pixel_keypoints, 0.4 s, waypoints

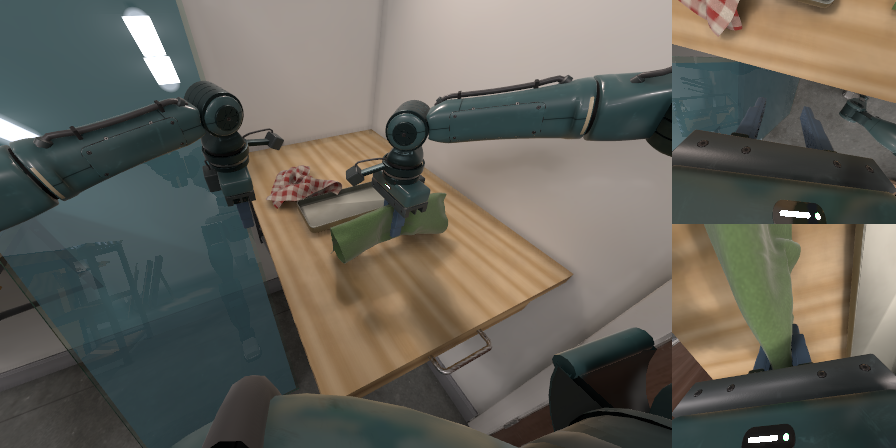R 114 6 539, 1 74 67, -42 -60 68, 17. L -184 -25 528, -6 66 75, 41 70 -59, 49. Base. Head -16 42. Camera 1249, 0 -74 -67

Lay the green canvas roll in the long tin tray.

R560414593555492586548480575
